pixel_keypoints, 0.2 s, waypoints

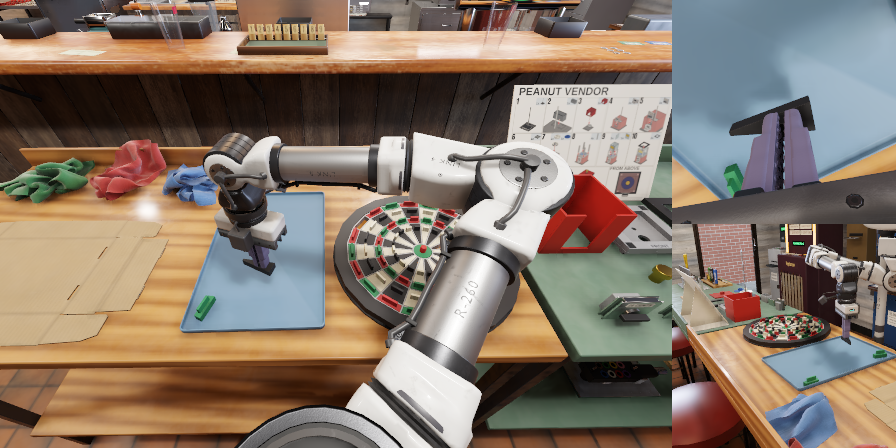R -148 71 576, 0 72 70, 95 22 -22, 4. Base. Camera 526, 0 -72 -69

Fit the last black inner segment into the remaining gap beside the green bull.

R447471505450539502459541506
